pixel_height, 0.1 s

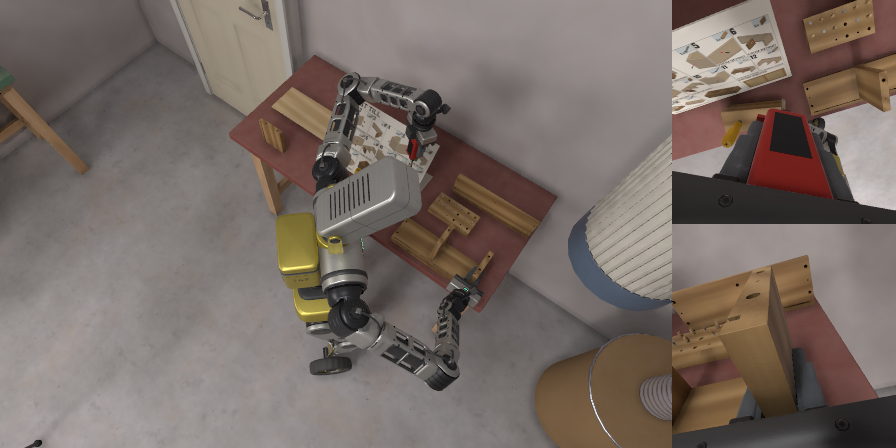R 476 1501 525, 61 23 76, 78 2 -63, 18. L 240 1187 841, -1 100 -1, 34 0 -94, 42. Base. Camera 1580, -2 90 43, 100 2 0

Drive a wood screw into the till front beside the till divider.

R475272074502499502482 L415146394500500500490
